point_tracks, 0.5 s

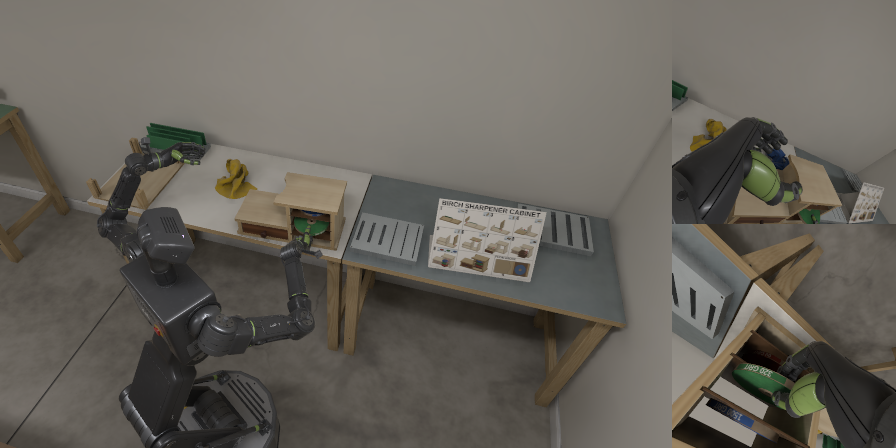R -112 27 1940, 21 -77 61, 2 63 78, 9, tips 14 32 125, 24 56 126, 5 56 125, -10 43 56, -22 42 51. L -517 -257 1739, 96 21 18, -3 72 -69, 60, tips 15 -10 124, 21 -85 126, 4 -84 126, -13 -85 122, -28 -87 109. Base. Camera 1528, 1 -70 -71
0: (301.2, 252.4, 1.867)
1: (308.2, 227.4, 1.929)
2: (308.6, 231.6, 1.951)
3: (0.014, 0.032, 0.125)
4: (0.024, 0.056, 0.126)
5: (0.005, 0.056, 0.125)
6: (-0.010, 0.043, 0.056)
7: (-0.022, 0.042, 0.051)
10: (165.7, 147.4, 1.718)
11: (195.7, 161.7, 1.712)
12: (200.8, 148.6, 1.767)
13: (0.015, -0.010, 0.124)
14: (0.021, -0.085, 0.126)
15: (0.004, -0.084, 0.126)
16: (-0.013, -0.085, 0.122)
17: (-0.028, -0.087, 0.109)
base: (0.000, 0.000, 0.000)

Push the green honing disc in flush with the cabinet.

0: (301.2, 252.5, 1.867)
1: (308.1, 226.5, 1.924)
2: (308.8, 232.5, 1.956)
3: (0.015, 0.029, 0.125)
4: (0.024, 0.065, 0.125)
5: (0.006, 0.064, 0.126)
6: (-0.010, 0.042, 0.061)
7: (-0.022, 0.041, 0.055)
10: (165.7, 147.5, 1.718)
11: (195.7, 161.8, 1.712)
12: (200.7, 148.6, 1.767)
15: (0.004, -0.085, 0.126)
